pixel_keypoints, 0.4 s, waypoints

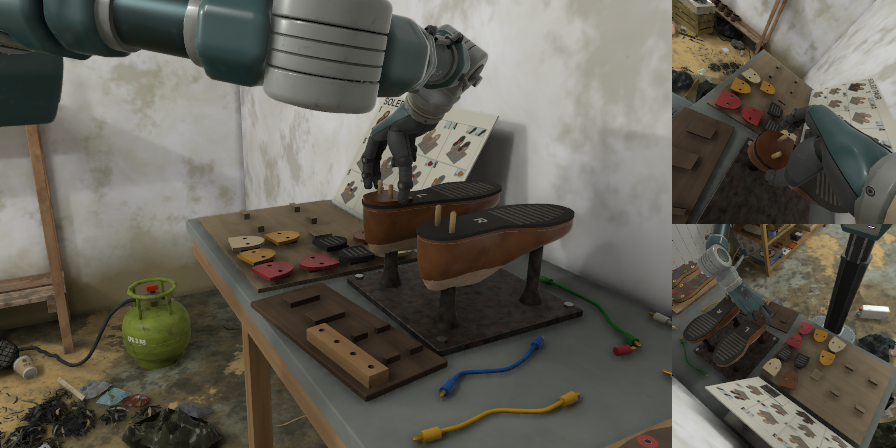R 79 -57 888, -5 95 31, -45 -30 84, 72, tips 15 3 124, 24 90 125, 6 90 125, -10 40 66, -22 40 58. Base. Camera 1226, 0 -95 -32

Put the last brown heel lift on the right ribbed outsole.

R552283537562407539533390531t500500500i500500500m500500500r500500500l501500501 B500500500
